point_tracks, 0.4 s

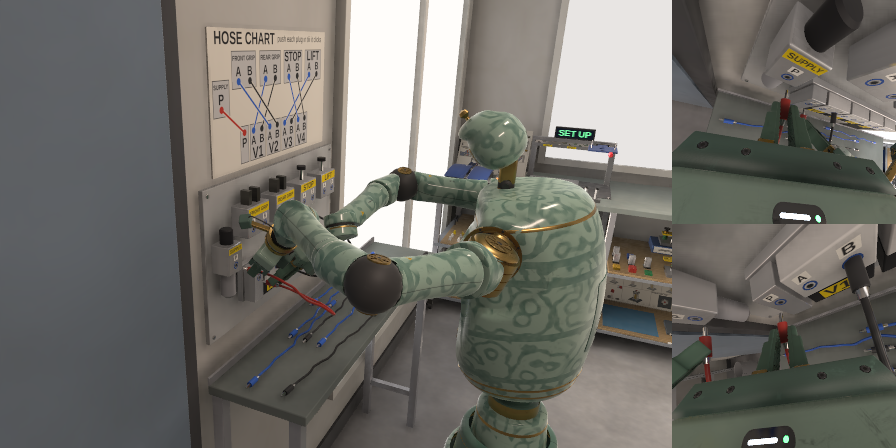R -148 139 1343, -76 64 12, 34 24 91, 12. L -183 101 1243, -50 51 70, 40 -59 70, 12. Base. Camera 773, 3 -95 -32
0: (311.9, 248.8, 1.329)
1: (271.9, 278.7, 1.328)
2: (277.7, 280.6, 1.358)
10: (277.1, 242.1, 1.159)
11: (258.2, 263.0, 1.255)
12: (251.1, 272.2, 1.232)
base: (0.000, 0.000, 0.000)

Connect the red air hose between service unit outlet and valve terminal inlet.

0: (310.7, 245.1, 1.335)
1: (272.7, 276.1, 1.339)
2: (276.3, 277.3, 1.358)
10: (274.0, 240.2, 1.152)
11: (253.5, 262.6, 1.243)
12: (249.0, 268.3, 1.229)
